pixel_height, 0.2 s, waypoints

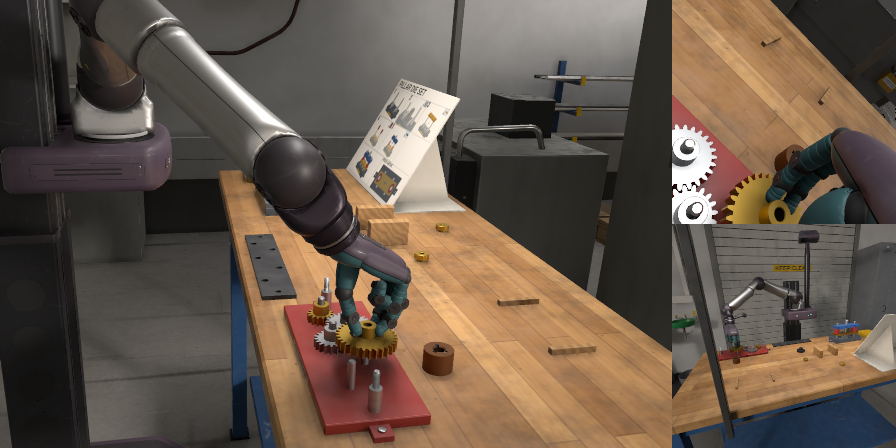R 55 376 755, 0 100 0, 91 0 40, 14, tips 15 30 124, 24 59 125, 6 58 125, -11 43 56, -22 42 51. Base. Camera 447, 1 31 95, 100 -4 0

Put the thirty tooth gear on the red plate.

R367327064500498500487t501521493i498487495m499489495r501499501l501500501 B500500500
